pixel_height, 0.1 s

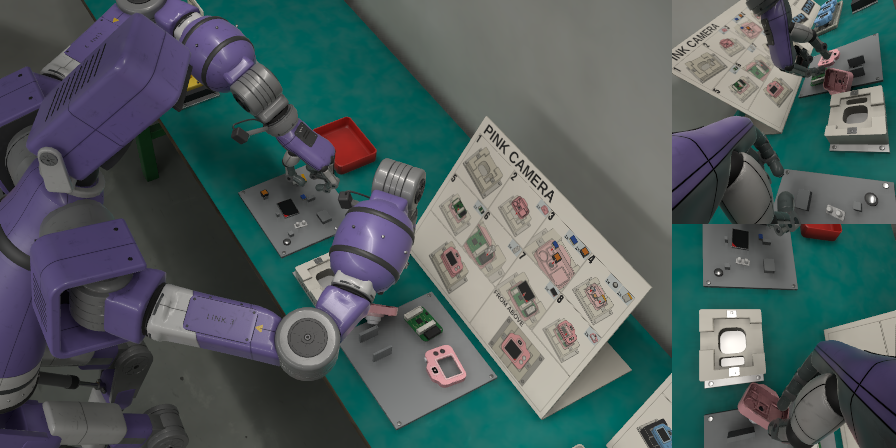R 84 1347 1004, -10 81 -58, 15 59 79, 4, tips 15 33 124, 16 61 125, 6 44 75, -10 41 66. L -40 1343 1219, 0 100 0, -93 0 36, 9, tips 18 -30 106, 18 -64 108, 6 -43 74, -10 -40 66. Base. Camera 1437, 0 76 64, 100 0 0

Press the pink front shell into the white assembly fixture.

R377288076484500503499t500500499i500500500m500500499r500500500 L310187094t500500500i500500500m500500500r500500500 B500500500
